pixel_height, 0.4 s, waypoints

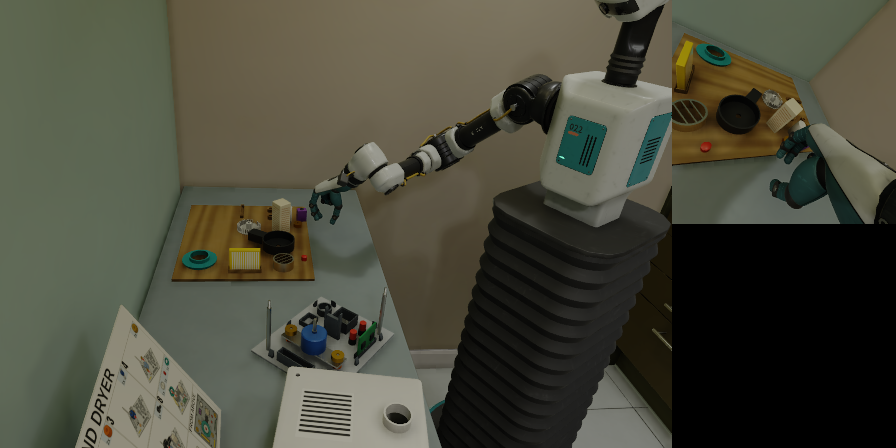R 24 675 1265, 0 100 0, -87 0 49, 30, tips 15 25 125, 24 69 125, 6 69 125, -10 40 66, -22 39 59. Base. Camera 761, 4 48 88, 100 -8 0

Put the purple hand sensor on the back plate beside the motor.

R316206086500553500501t500500500i500500500m500500500r500500499l500500500 B500500500
